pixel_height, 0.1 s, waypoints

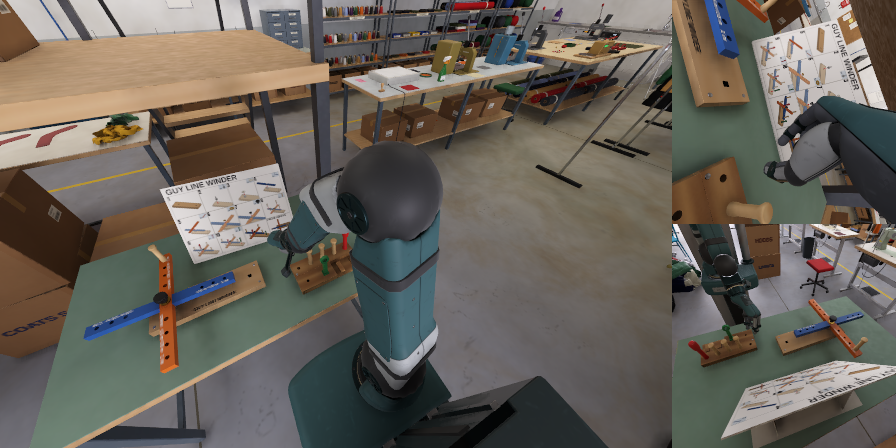R -167 612 456, 11 95 30, -85 -7 52, 16, tips 15 25 125, 15 69 125, 6 44 74. Base. Head -25 47. Camera 753, 0 73 69, 100 0 0

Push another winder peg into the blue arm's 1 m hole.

R303249132503499493499t500501500i500499500m500500500 B500500500 E501500
